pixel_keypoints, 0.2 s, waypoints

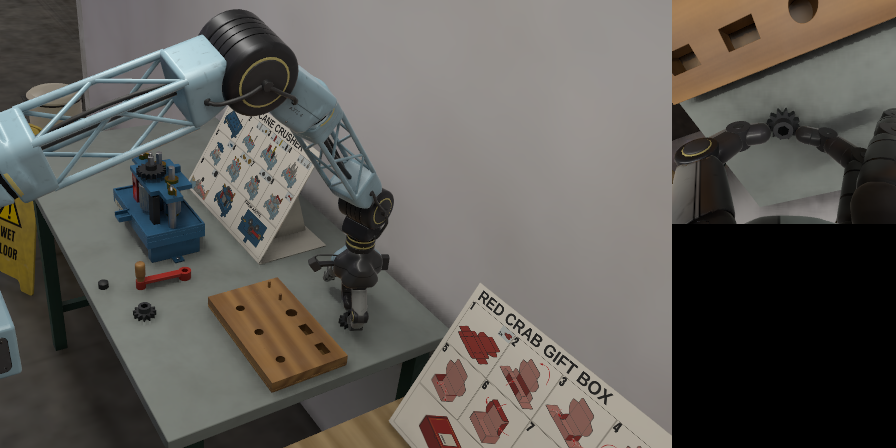R 30 194 1520, -10 85 52, -17 -53 83, 30, tips 0 -29 158, 30 124 158, 0 25 159, -30 122 159. Base. Camera 973, 10 -85 -52

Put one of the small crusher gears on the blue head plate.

R518570503513651501512626505t500501500i500501499m500502501r500503498 B500500500
